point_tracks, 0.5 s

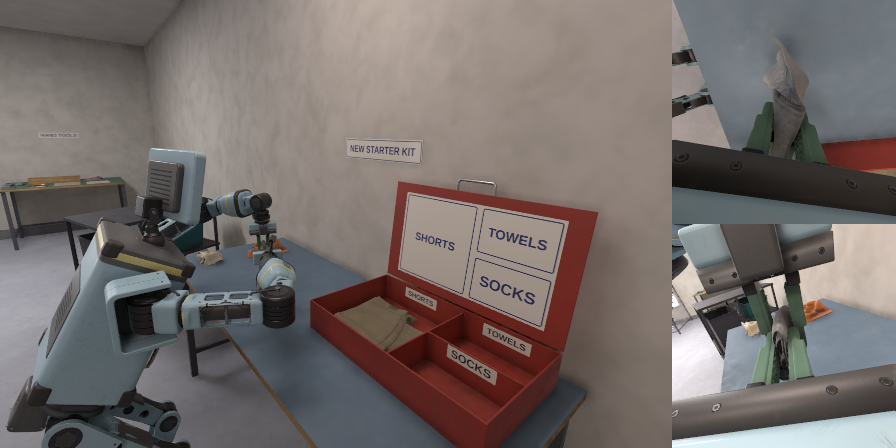R -303 104 1418, -33 -24 91, 94 -7 32, 10. L -311 109 1445, 0 97 26, 95 -8 30, 22. Base. Camera 1561, 1 -97 -26
0: (267.3, 257.2, 1.309)
1: (259.6, 248.1, 1.413)
2: (266.8, 247.4, 1.423)
10: (261.2, 221.4, 1.414)
11: (267.7, 247.8, 1.452)
12: (257.8, 248.9, 1.439)
base: (0.000, 0.000, 0.000)

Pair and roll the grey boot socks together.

0: (267.2, 257.2, 1.309)
1: (260.1, 248.0, 1.414)
2: (266.2, 247.5, 1.422)
10: (261.2, 221.3, 1.416)
11: (270.4, 247.4, 1.457)
12: (255.1, 249.0, 1.437)
